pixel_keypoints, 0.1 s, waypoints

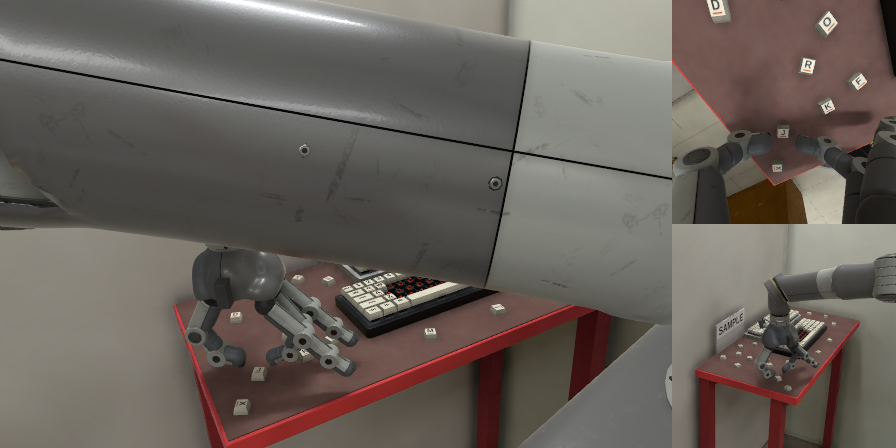R -104 182 682, 12 92 37, 99 -7 -14, 27, tips 0 -26 158, 30 122 159, 0 24 160, -30 122 159. Camera 443, -8 -92 -38

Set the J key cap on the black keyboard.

R407600509412717507435716510t500505499i500502498m500494499r500502498
